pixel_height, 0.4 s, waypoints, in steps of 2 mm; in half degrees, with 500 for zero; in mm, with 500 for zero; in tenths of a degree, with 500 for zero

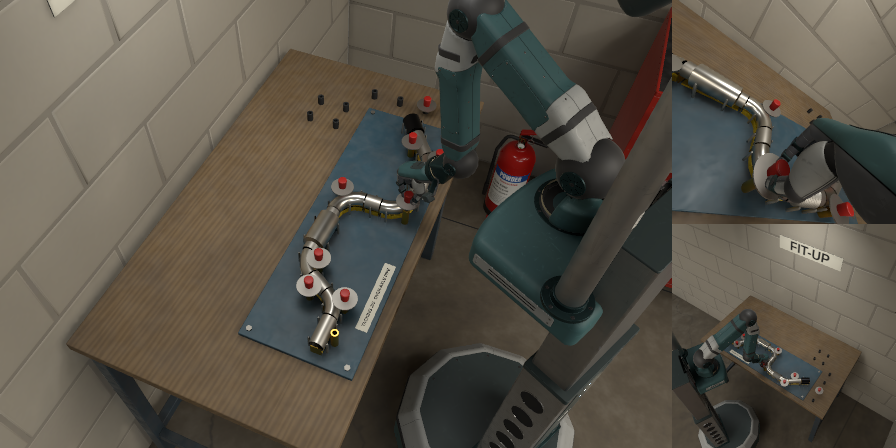R 184 1193 985, 0 100 0, -68 0 74, 8, tips 17 30 124, 17 61 126, 7 45 63. Base. Camera 2162, 0 80 60, 100 0 0

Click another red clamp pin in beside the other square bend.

R407201474500500500492t501515495i501485494m500500501 B500500501
